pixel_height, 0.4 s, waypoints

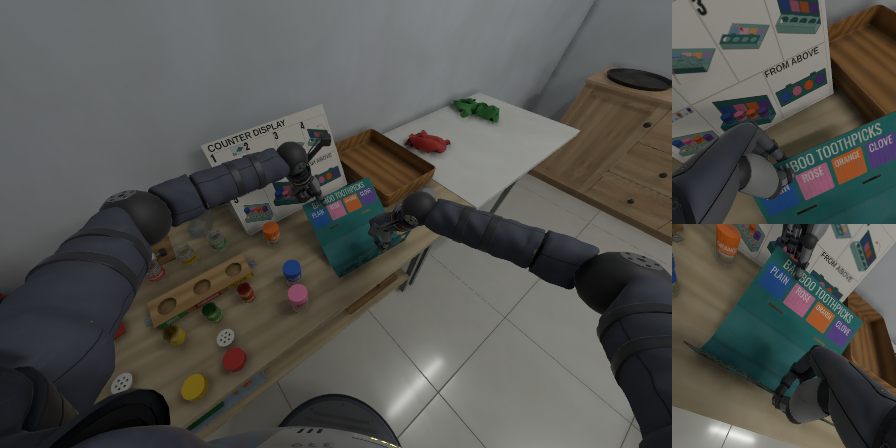R 129 593 424, 8 99 -15, -48 17 86, 0, tips 16 37 124, 18 47 120, 6 45 63, -10 43 56, -22 42 51. L -45 541 554, 50 86 -12, 49 -39 -78, 0, tips 16 -39 123, 17 -51 124, 6 -45 63, -10 -42 57, -22 -42 51. Base. Camera 656, 0 76 65, 100 0 0

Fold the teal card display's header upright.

R378244058499496499500t503530486i503485491m500500500r500500500l501499501 L326198156521500513500t503472486i505525486m500500500r500499499l500499499 B500500500
